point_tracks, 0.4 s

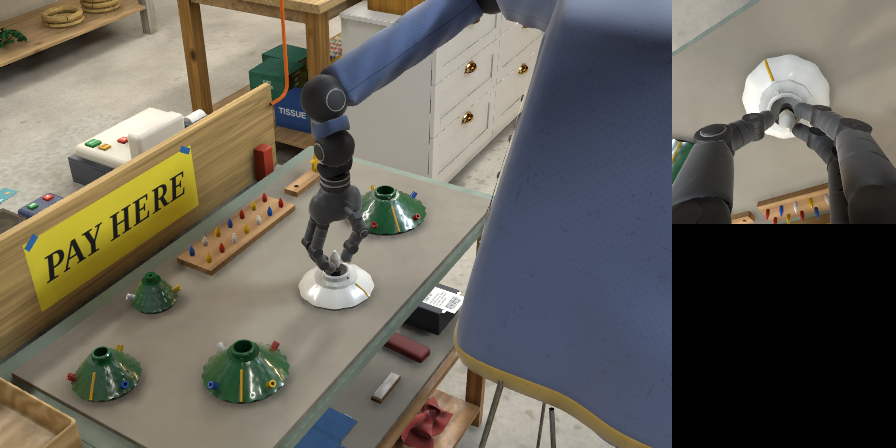R 1 69 1702, 2 82 57, -88 29 -38, 23, tips 0 -23 176, 15 22 178, -15 22 178. Base. Camera 1070, -3 -84 -54
0: (334.6, 208.3, 1.633)
1: (344.5, 252.8, 1.710)
2: (326.5, 259.0, 1.694)
3: (0.000, -0.023, 0.176)
4: (0.015, 0.022, 0.178)
5: (-0.015, 0.022, 0.178)
base: (0.000, 0.000, 0.000)

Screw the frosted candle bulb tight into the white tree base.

0: (333.6, 207.8, 1.635)
1: (337.7, 249.5, 1.720)
2: (331.9, 261.6, 1.686)
3: (0.000, -0.023, 0.177)
5: (-0.015, 0.023, 0.178)
